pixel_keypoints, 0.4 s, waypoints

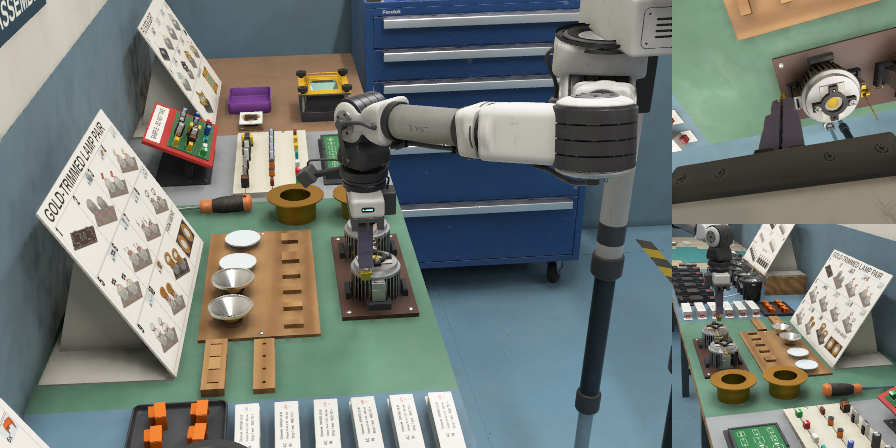R 44 52 1365, 3 90 43, -6 -43 90, 1. Base. Camera 741, -2 -90 -43

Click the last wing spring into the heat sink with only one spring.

R540435512542546514541539511 B500500500
